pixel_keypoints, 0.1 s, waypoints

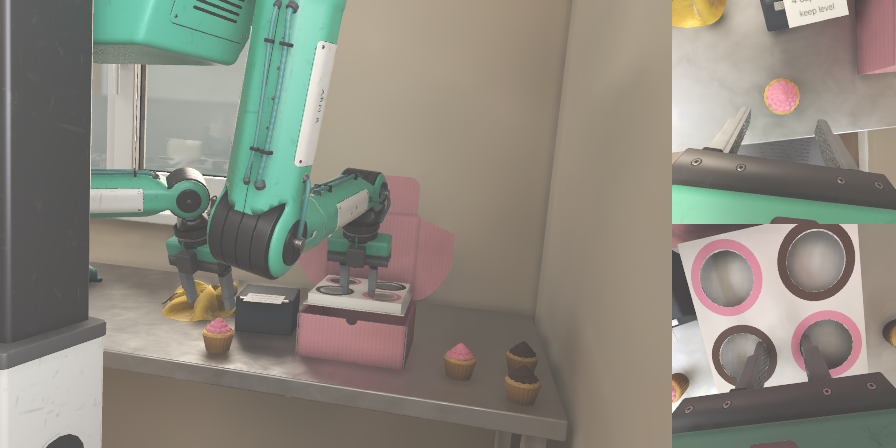R 42 131 1153, -1 92 40, 98 10 -20, 38. L -227 135 1109, 10 90 43, 88 12 -45, 76. Base. Camera 1187, 7 -99 -14

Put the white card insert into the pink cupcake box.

R523518502508601501533606503 L361522500 B500500500
